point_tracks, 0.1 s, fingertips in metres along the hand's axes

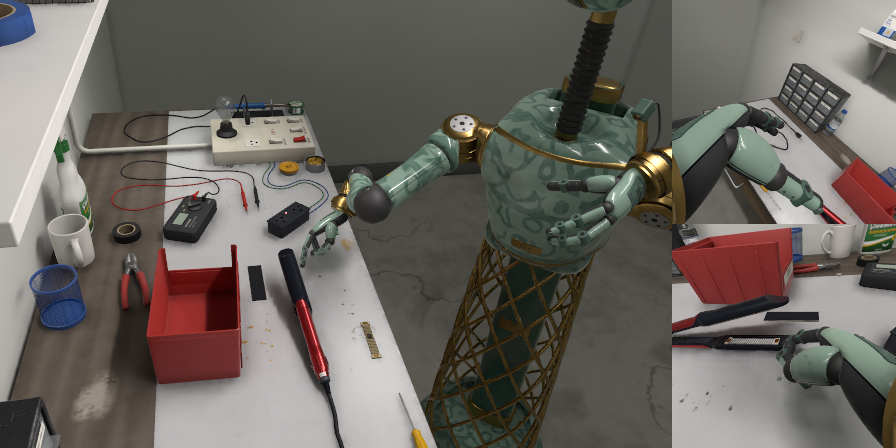R -20 81 1271, 13 97 -20, -99 14 7, 0, tips 28 65 79, 24 92 102, 4 34 53. L 294 -20 786, -88 15 46, 25 -67 70, 81, tips 13 10 103, 18 -89 104, 3 -89 105. Camera 839, 5 -81 -58
0: (319.3, 207.1, 1.296)
1: (330.5, 259.8, 1.271)
2: (321.5, 261.0, 1.272)
3 thumb: (0.028, 0.065, 0.079)
4 index: (0.024, 0.092, 0.102)
5 middle: (0.004, 0.034, 0.053)
10: (654.1, 192.8, 0.730)
11: (553.2, 184.7, 0.821)
12: (553.8, 233.7, 0.751)
13 thumb: (0.013, 0.010, 0.103)
14 index: (0.018, -0.089, 0.104)
15 middle: (0.003, -0.089, 0.105)

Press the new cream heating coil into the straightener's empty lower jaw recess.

0: (332.5, 215.0, 1.284)
1: (342.4, 268.2, 1.253)
2: (333.3, 269.4, 1.256)
3 thumb: (0.028, 0.065, 0.080)
10: (655.3, 193.2, 0.730)
11: (554.2, 184.9, 0.820)
12: (554.9, 234.0, 0.750)
